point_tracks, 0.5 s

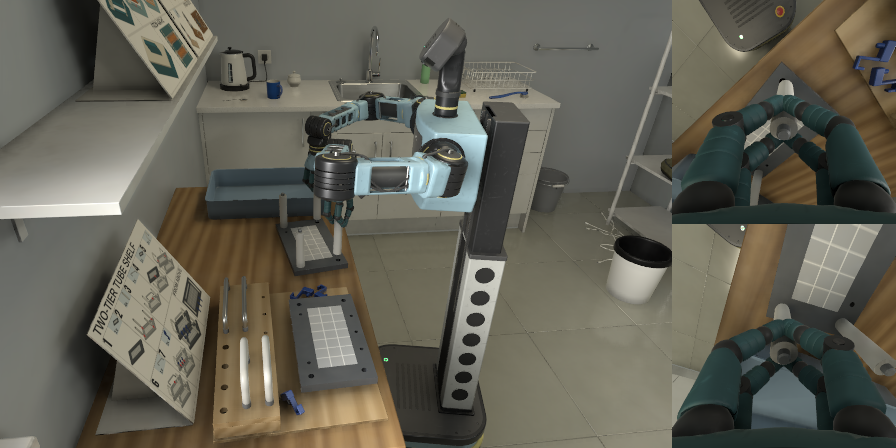R -65 -117 1649, -4 88 48, -83 24 -51, 0, tips 19 -5 130, 19 4 131, -19 4 131, -19 -5 131. L 8 -9 1432, -1 87 49, -54 41 -73, 0, tips 19 4 130, 19 -5 131, -19 -5 130, -19 4 130. Base. Camera 859, 2 -87 -49
0: (316.9, 155.8, 1.592)
1: (318.6, 188.3, 1.655)
2: (313.6, 189.5, 1.644)
3: (0.019, -0.005, 0.130)
4: (0.019, 0.004, 0.131)
5: (-0.019, 0.004, 0.131)
6: (-0.019, -0.005, 0.131)
10: (338.1, 183.3, 1.373)
11: (335.7, 221.4, 1.425)
12: (339.4, 218.7, 1.440)
13: (0.019, 0.004, 0.130)
14: (0.019, -0.005, 0.131)
15: (-0.019, -0.005, 0.130)
16: (-0.019, 0.004, 0.130)
base: (0.000, 0.000, 0.000)

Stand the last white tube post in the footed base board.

0: (316.9, 155.7, 1.591)
1: (318.6, 188.2, 1.654)
2: (313.7, 189.4, 1.644)
3: (0.018, 0.022, 0.111)
4: (0.019, -0.036, 0.095)
5: (-0.019, -0.035, 0.096)
6: (-0.019, 0.035, 0.096)
10: (338.3, 187.3, 1.381)
11: (336.0, 225.1, 1.433)
12: (339.7, 222.2, 1.448)
13: (0.019, -0.023, 0.111)
14: (0.019, 0.036, 0.095)
15: (-0.019, 0.033, 0.097)
16: (-0.019, -0.034, 0.097)
